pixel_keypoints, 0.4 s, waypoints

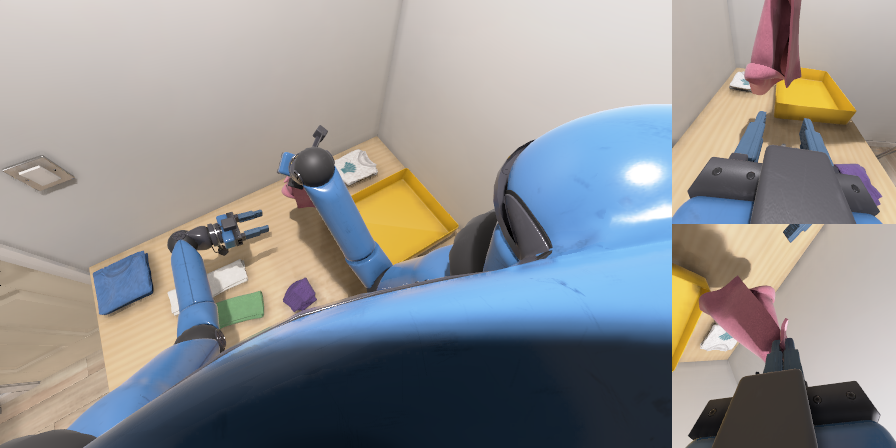R -117 -146 690, -34 -18 92, -90 -23 -37, 6. L -236 -8 811, 87 -28 41, 44 81 -38, 50. Base. Camera 931, 0 -45 -89

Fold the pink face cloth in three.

R466416500462421502450415498 L386511501 B500500500
